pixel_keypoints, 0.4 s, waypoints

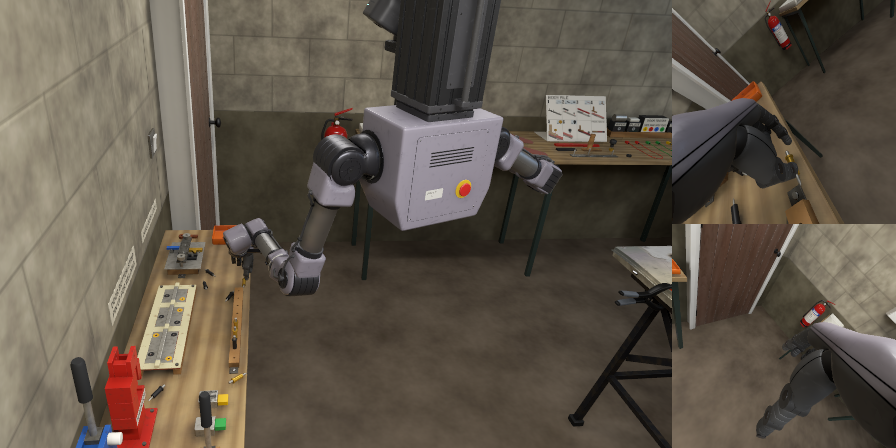R 350 -223 1924, -5 88 46, -46 -43 77, 96, tips 15 -12 123, 26 105 124, 5 106 125, -16 106 122, -40 102 103. L -301 166 1798, -5 87 48, 4 48 -87, 14, tips 15 -26 124, 22 -67 126, 5 -44 74, -11 -40 66, -27 -38 59. Base. Camera 1892, 5 -88 -46

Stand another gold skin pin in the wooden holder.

R599360500 L408523501408571503411566497t501498500i500502500m500500500r500500500l500500500 B500500500
